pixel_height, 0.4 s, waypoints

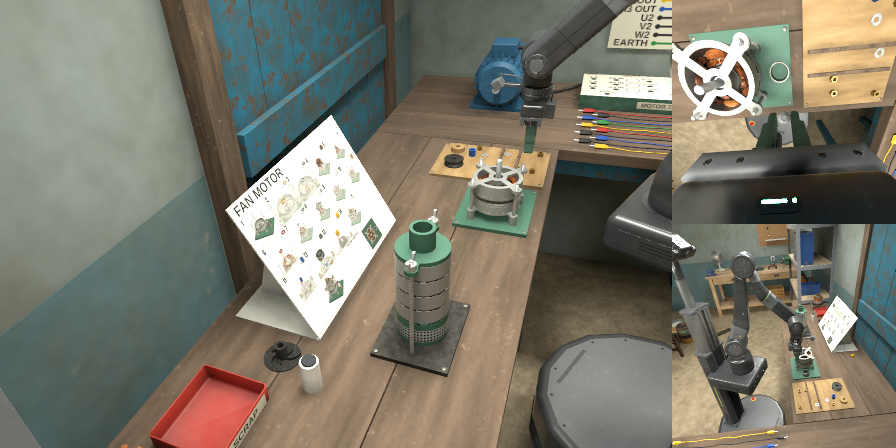R 413 581 1142, 0 100 1, 41 -1 91, 19. Base. Camera 726, -5 56 83, 100 9 0

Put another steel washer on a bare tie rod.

R526144167499500500497 B500500500
